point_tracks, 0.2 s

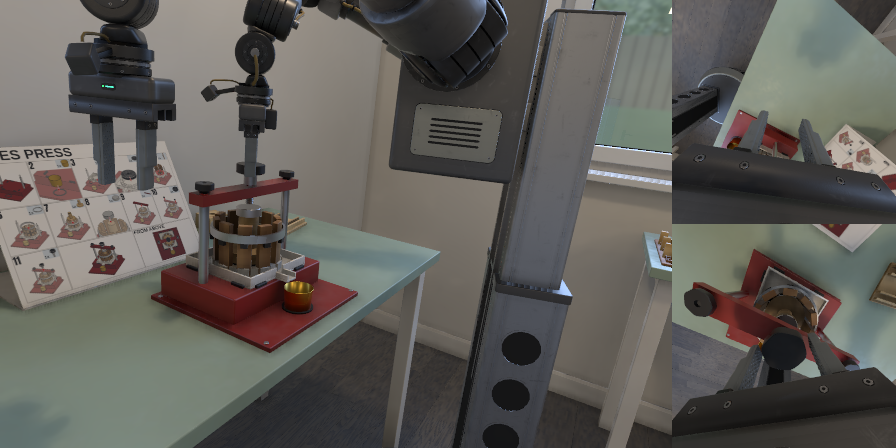R -167 -111 886, -9 96 27, -15 -28 95, 65. L -260 -58 561, -9 96 27, -97 -15 20, 44. Base. Camera 1174, 9 -96 -27
0: (252.5, 103.2, 0.854)
1: (249.1, 170.1, 0.846)
2: (250.5, 163.0, 0.926)
10: (121.4, 74.3, 0.528)
11: (102.4, 172.5, 0.567)
12: (147.8, 179.3, 0.554)
base: (0.000, 0.000, 0.000)

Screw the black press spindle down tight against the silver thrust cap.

0: (252.8, 103.4, 0.854)
1: (260.5, 170.6, 0.854)
2: (240.6, 162.9, 0.919)
10: (121.3, 74.2, 0.528)
11: (102.5, 172.5, 0.567)
12: (147.9, 179.2, 0.554)
